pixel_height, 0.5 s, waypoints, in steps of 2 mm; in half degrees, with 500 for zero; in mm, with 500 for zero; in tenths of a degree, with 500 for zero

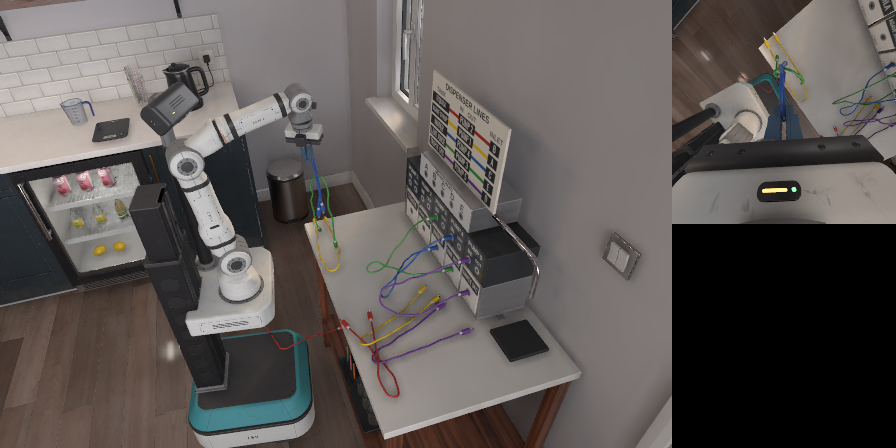R -138 798 1347, 3 99 14, 97 0 -25, 5. Base. Camera 1997, -4 63 78, 100 6 0

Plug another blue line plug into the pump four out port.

R310155602501502500495 B500500500
